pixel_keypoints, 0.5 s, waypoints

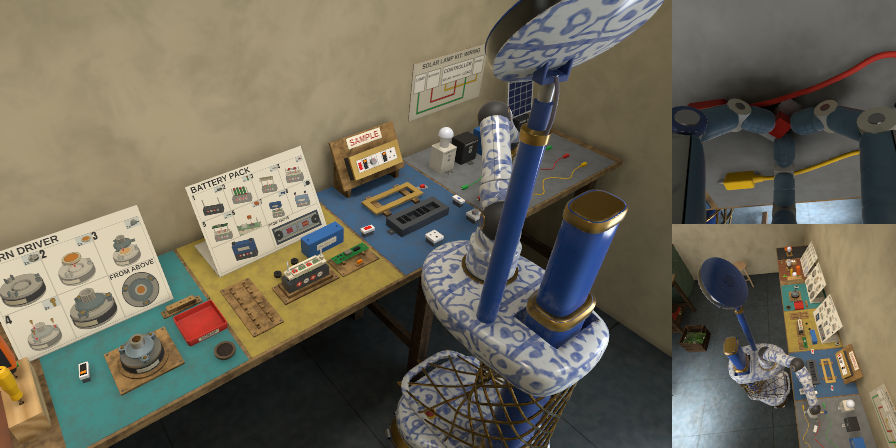R 612 -106 1959, -1 78 63, 100 4 -4, 14, tips 0 -17 132, 13 7 132, -12 7 132. Base. Camera 1138, 0 -78 -62

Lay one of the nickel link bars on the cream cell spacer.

R662382439654411458659410458t500503499i496497498m504498497
